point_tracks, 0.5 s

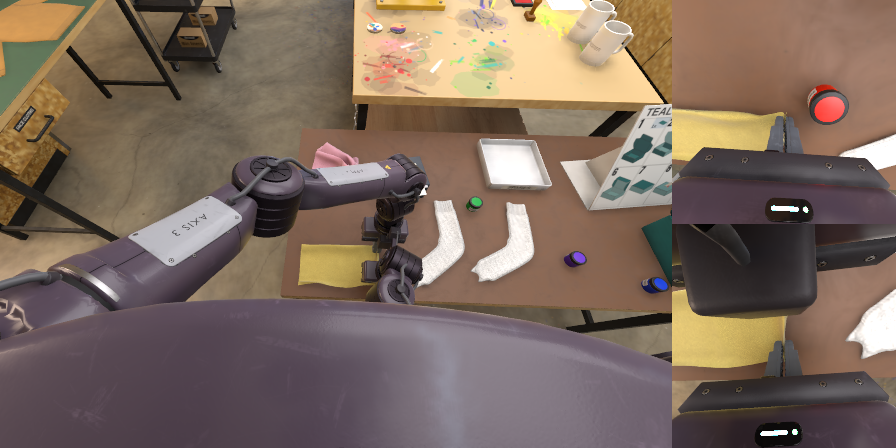R 109 145 737, -9 29 95, 99 9 7, 3. L 117 68 776, -6 55 83, 100 7 3, 2. Base. Camera 738, 0 -45 -89
0: (387.6, 271.0, 0.623)
1: (371.2, 276.4, 0.736)
2: (379.7, 277.0, 0.738)
10: (385.3, 224.0, 0.676)
11: (379.9, 247.3, 0.776)
12: (372.2, 246.8, 0.776)
base: (0.000, 0.000, 0.000)

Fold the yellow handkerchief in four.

0: (375.7, 265.3, 0.593)
1: (364.9, 272.4, 0.707)
2: (372.7, 272.8, 0.707)
10: (373.6, 217.4, 0.647)
11: (373.7, 242.6, 0.746)
12: (366.2, 242.4, 0.747)
